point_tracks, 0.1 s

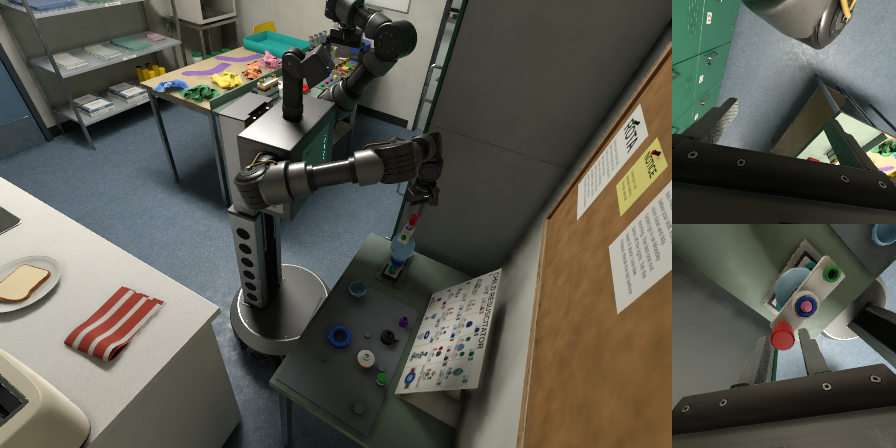R 289 -35 1234, -9 71 70, -92 21 -33, 37. L 28 -608 1271, -9 60 80, -96 -26 8, 110. Base. Camera 1807, 9 -71 -69
0: (422.7, 187.8, 1.151)
1: (420.4, 212.0, 1.244)
2: (407.4, 215.1, 1.225)
10: (346.1, 28.2, 1.176)
11: (325.8, 58.0, 1.277)
12: (359.0, 65.7, 1.266)
base: (0.000, 0.000, 0.000)

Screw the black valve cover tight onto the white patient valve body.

0: (423.5, 188.0, 1.125)
1: (420.6, 212.4, 1.219)
2: (408.0, 216.3, 1.197)
10: (346.0, 28.1, 1.176)
11: (325.6, 58.0, 1.277)
12: (358.9, 65.6, 1.266)
base: (0.000, 0.000, 0.001)
